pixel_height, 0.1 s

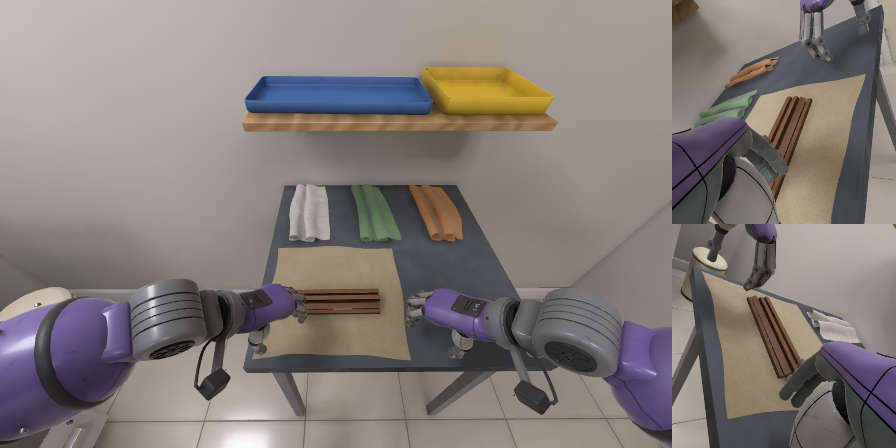R 174 473 192, -2 100 6, -73 -6 68, 65, tips 15 6 125, 21 85 125, 4 86 125, -13 85 121. L -99 472 198, 1 100 3, -73 3 -69, 68, tips 16 -5 125, 21 -87 126, 4 -87 125, -13 -86 122. Base. Head 0 45. Camera 528, 0 70 71, 100 0 0

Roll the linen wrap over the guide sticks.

R420335054498483499491t500505500i500495500m500495500r500495500 L279333055499517500488t499491500i500504500m500505500r500505500 B500500500
